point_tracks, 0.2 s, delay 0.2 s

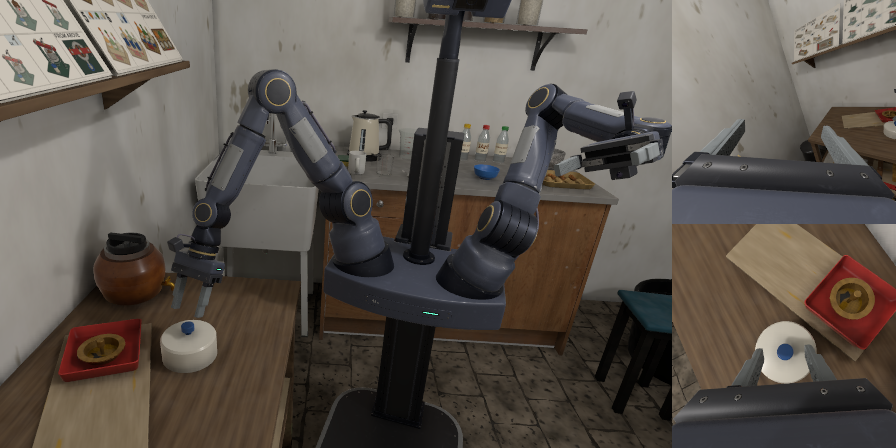R -342 193 1055, -25 97 0, -90 -23 37, 58. L 431 -100 755, -77 28 -58, -59 6 81, 110. Base. Camera 756, 6 -91 -41
0: (199.9, 256.2, 1.055)
1: (200.4, 311.7, 1.041)
2: (174.1, 301.6, 1.070)
10: (624.7, 149.0, 0.824)
11: (557.0, 168.7, 0.807)
12: (639.9, 155.9, 0.702)
base: (0.000, 0.000, 0.000)

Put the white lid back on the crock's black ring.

0: (198.6, 271.6, 1.066)
1: (199.0, 326.7, 1.052)
2: (173.3, 316.3, 1.082)
10: (624.6, 149.0, 0.824)
11: (556.9, 168.7, 0.807)
12: (639.8, 155.9, 0.702)
